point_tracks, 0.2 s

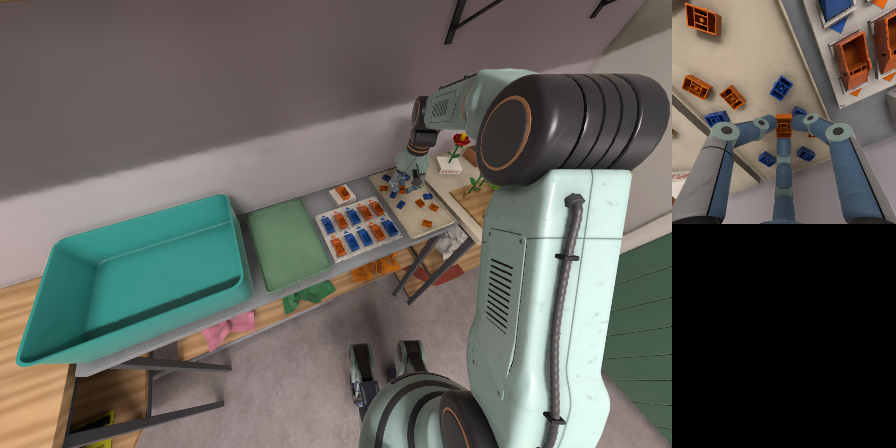R 218 -120 734, -2 55 84, -81 -49 31, 19, tips 0 -18 146, 15 9 147, -15 9 146. Camera 592, 0 -56 -83
0: (412.8, 157.1, 0.634)
1: (406.9, 189.0, 0.728)
2: (396.1, 183.6, 0.740)
3: (0.000, -0.018, 0.146)
4: (0.015, 0.009, 0.147)
5: (-0.015, 0.009, 0.146)

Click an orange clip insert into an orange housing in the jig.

0: (403.7, 165.5, 0.606)
1: (395.6, 195.5, 0.705)
2: (388.5, 192.2, 0.711)
3: (0.000, -0.014, 0.145)
4: (0.010, 0.006, 0.144)
5: (-0.011, 0.006, 0.144)
